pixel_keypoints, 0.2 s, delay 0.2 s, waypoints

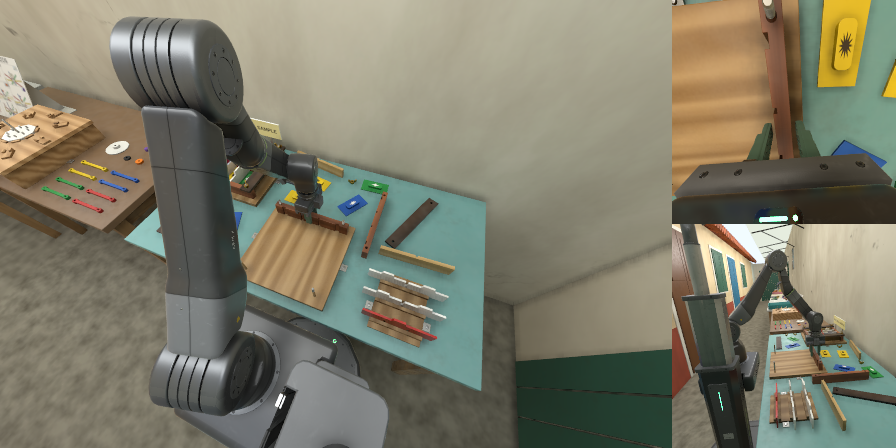R -88 -28 811, 0 56 83, 37 -77 52, 32. Base. Head -68 56. Camera 710, 0 -56 -83

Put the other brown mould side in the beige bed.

R471449484472492486478476486 B500500500 E500500
